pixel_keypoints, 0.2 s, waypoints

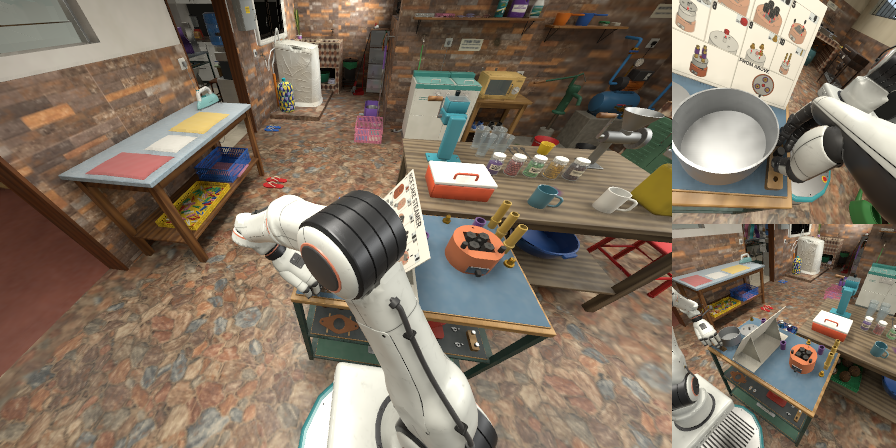R -70 196 761, 10 62 77, 91 27 -33, 19, tips 22 47 177, 33 87 178, 9 86 178, -14 57 94, -31 55 85. Base. Camera 730, 0 -71 -71

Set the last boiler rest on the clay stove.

R472558500475582497483586501t500505500i500496500m500495500r500500500l500500500 B500500500
